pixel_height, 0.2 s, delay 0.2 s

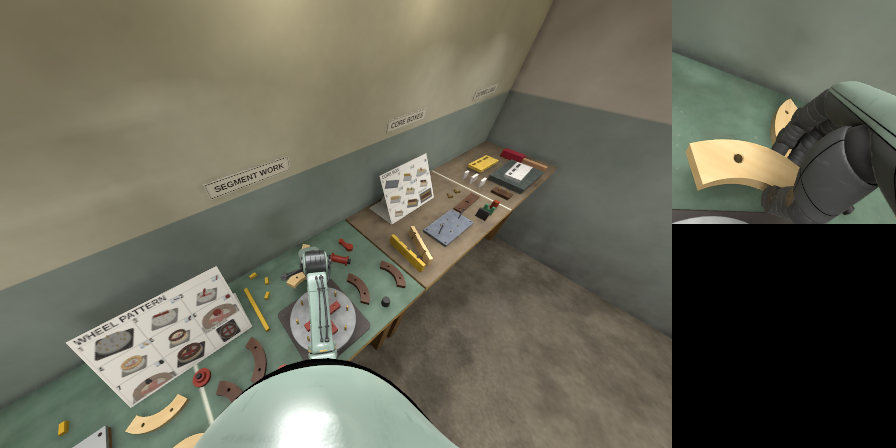R -112 777 501, 0 100 0, -24 0 97, 30, tips 20 32 148, 31 81 150, 8 81 149, -14 51 67. Base. Head -9 45. Camera 896, 0 71 71, 100 0 0

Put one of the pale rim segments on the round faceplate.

R322279118500535500485t505540483i497478493m499480491r500500500 B500500500
